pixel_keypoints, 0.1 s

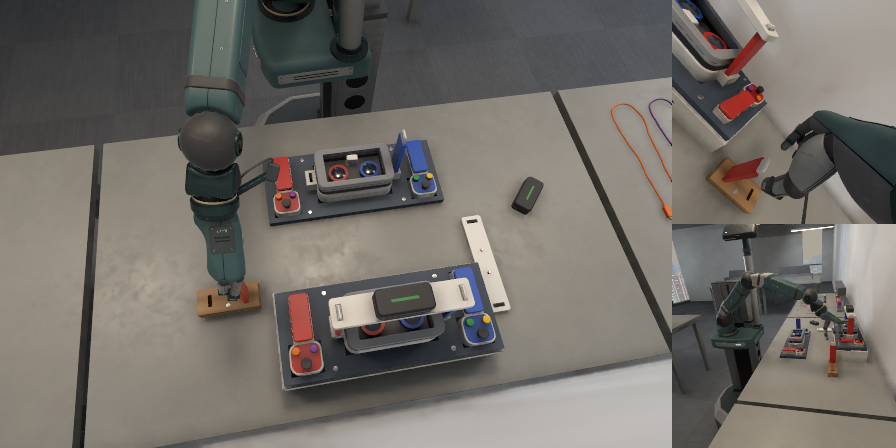R -173 84 666, -22 43 88, 17 90 -40, 31, tips 15 15 125, 15 78 125, 6 44 74. Base. Camera 826, 3 -39 -92

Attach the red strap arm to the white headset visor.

R396540531396561524397599529t500505500i500495500m500500500 B500500500
